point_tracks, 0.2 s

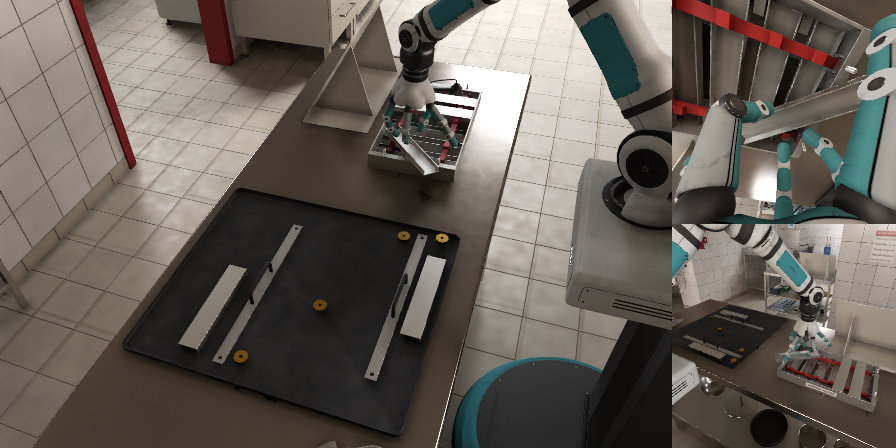R 183 -228 1457, 1 74 67, -82 39 -42, 50, tips 0 -33 146, 113 -37 129, 19 27 146, -20 27 146, -113 -37 129. Base. Camera 933, -4 -72 -69
0: (413.0, 87.0, 1.377)
1: (420.1, 126.0, 1.472)
2: (398.4, 135.3, 1.443)
3: (0.000, -0.033, 0.146)
4: (0.113, -0.037, 0.129)
5: (0.019, 0.027, 0.146)
6: (-0.020, 0.027, 0.146)
7: (-0.113, -0.037, 0.129)
base: (0.000, 0.000, 0.000)

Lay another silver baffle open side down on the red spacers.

0: (412.8, 90.1, 1.374)
1: (421.1, 130.4, 1.465)
2: (397.4, 138.1, 1.440)
4: (0.113, -0.036, 0.129)
7: (-0.113, -0.036, 0.129)
